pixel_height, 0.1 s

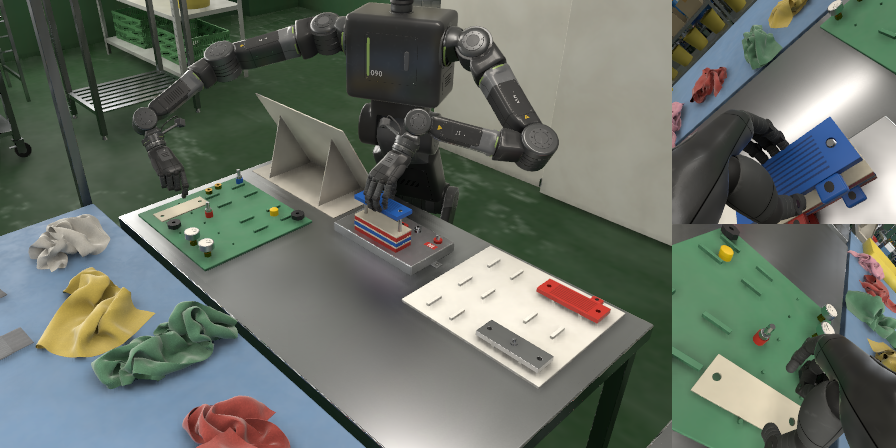R -488 898 1660, 0 100 0, 66 0 -75, 41, tips 15 8 117, 15 85 118, 7 44 74, -10 40 66, -21 39 60. L 103 827 1459, -1 100 0, 77 1 64, 49, tips 14 -14 124, 21 -79 125, 4 -79 126, -13 -79 122, -27 -73 109. Base. Camera 968, -1 52 85, 100 2 0

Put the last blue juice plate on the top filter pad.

R176191070500500500501t500500500i500500500m500500500r500500500l500500500 L381209114500500500485t503456485i500525495m500516496r501506500l500500500 B500500500
